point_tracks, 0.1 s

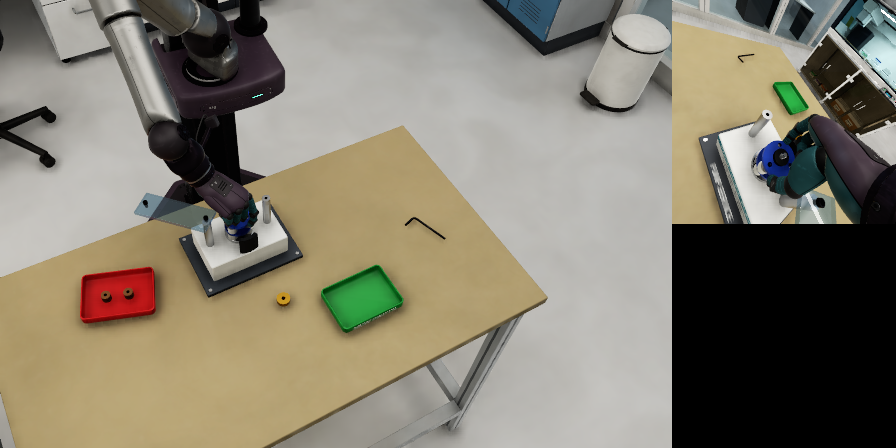R -210 -16 1407, -2 54 84, 91 36 -21, 34, tips 16 13 124, 14 79 125, 6 45 63, -10 43 56, -22 41 51. Base. Camera 1255, 5 -60 -80
0: (229.9, 181.7, 1.306)
1: (224.9, 210.7, 1.413)
2: (247.4, 220.0, 1.402)
3: (0.016, 0.013, 0.124)
4: (0.014, 0.079, 0.125)
5: (0.006, 0.045, 0.063)
6: (-0.010, 0.043, 0.056)
7: (-0.022, 0.041, 0.051)
base: (0.000, 0.000, 0.000)

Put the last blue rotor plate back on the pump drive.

0: (230.2, 182.3, 1.308)
1: (228.2, 212.4, 1.413)
2: (244.5, 219.2, 1.405)
3: (0.016, 0.032, 0.122)
4: (0.017, 0.060, 0.122)
5: (0.006, 0.045, 0.062)
7: (-0.021, 0.040, 0.052)
